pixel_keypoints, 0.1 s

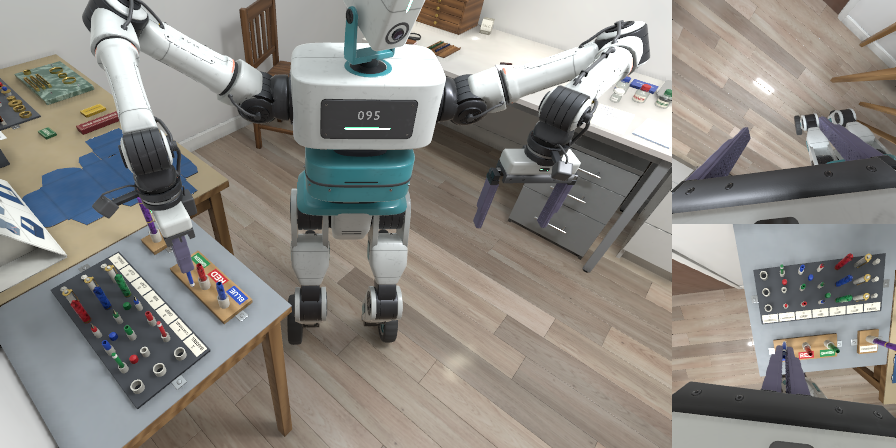R -292 76 793, -4 71 70, -54 -61 58, 7. L 367 -8 857, -4 70 71, -100 1 -6, 128. Base. Camera 831, 4 -70 -71

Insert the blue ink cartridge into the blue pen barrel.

R356480533371550533367541527 L694426500 B500500500
